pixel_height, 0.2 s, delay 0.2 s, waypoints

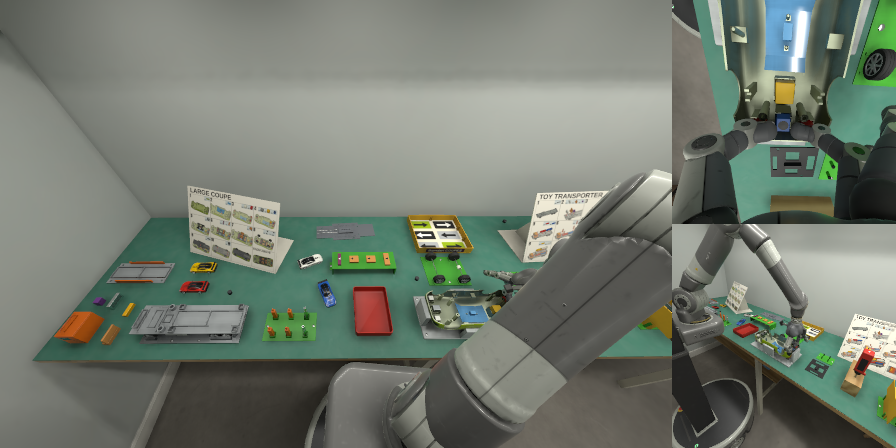R 592 730 335, 1 100 2, -2 -2 100, 16, tips 0 -21 158, 30 123 158, 0 18 161, -30 121 161. Base. Camera 812, 0 71 70, 100 0 0

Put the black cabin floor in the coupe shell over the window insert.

R514303098500500500512t500492501i500501499m500508499r500504496 B500500500
